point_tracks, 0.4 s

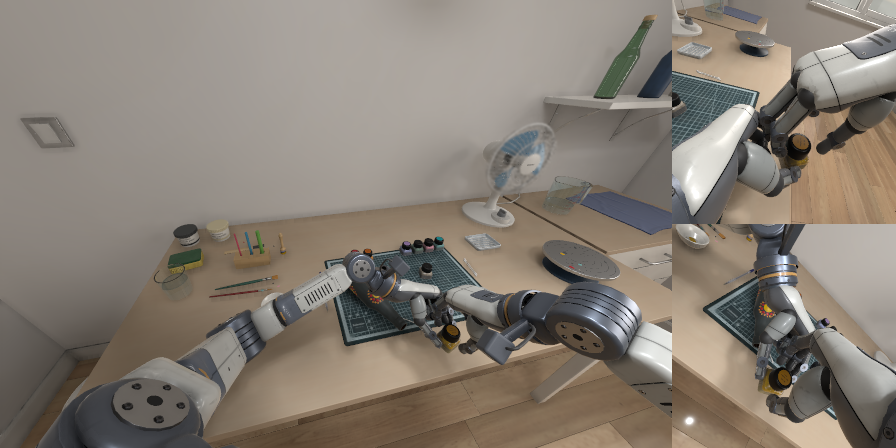R 223 207 428, 0 82 57, -33 -54 77, 41, tips 15 19 124, 24 75 125, 6 76 126, -10 40 66, -21 39 59. L 219 225 456, 41 89 -20, -84 29 -45, 17, tips 17 -24 124, 16 -67 125, 7 -45 62, -10 -43 56, -22 -42 51. Camera 542, 0 -83 -56
0: (474.0, 291.1, 0.359)
1: (464.2, 347.1, 0.404)
2: (440.6, 317.7, 0.452)
3: (0.015, 0.019, 0.124)
4: (0.024, 0.075, 0.125)
5: (0.006, 0.076, 0.126)
6: (-0.010, 0.040, 0.066)
7: (-0.021, 0.039, 0.059)
10: (414.1, 278.1, 0.480)
11: (436.7, 338.1, 0.448)
12: (448.1, 328.8, 0.465)
13: (0.017, -0.024, 0.124)
14: (0.016, -0.067, 0.125)
15: (0.007, -0.045, 0.062)
16: (-0.010, -0.043, 0.056)
17: (-0.022, -0.042, 0.051)

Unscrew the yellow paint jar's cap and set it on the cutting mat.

0: (474.8, 290.1, 0.360)
1: (453.2, 346.2, 0.405)
2: (450.5, 317.0, 0.453)
5: (0.006, 0.075, 0.125)
7: (-0.021, 0.039, 0.060)
10: (413.9, 278.2, 0.481)
11: (439.0, 336.1, 0.452)
12: (445.6, 330.7, 0.462)
13: (0.021, -0.063, 0.107)
14: (0.021, -0.032, 0.109)
16: (-0.011, -0.043, 0.055)
17: (-0.021, -0.041, 0.052)
